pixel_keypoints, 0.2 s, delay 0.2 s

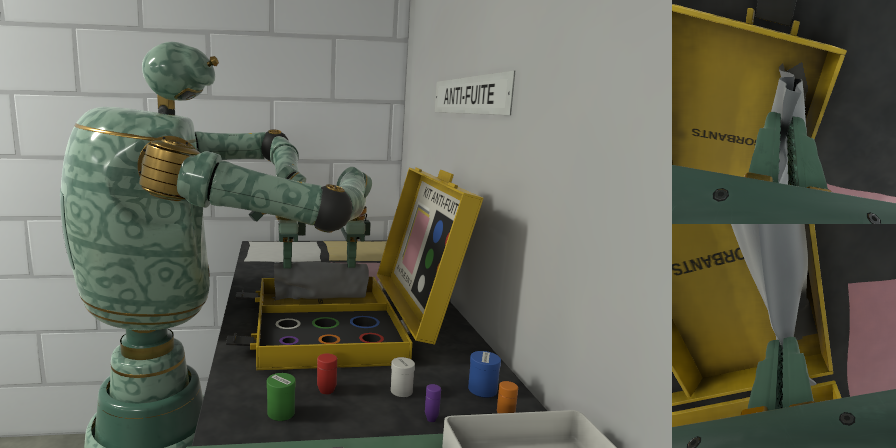R 40 101 1355, -3 97 26, -12 -26 96, 2. L -127 100 1334, -4 96 26, -12 -26 96, 8. Base. Camera 1328, 2 -97 -22

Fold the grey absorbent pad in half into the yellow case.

R517507482516574490515571484 L451506482451570484451575490 B500500500
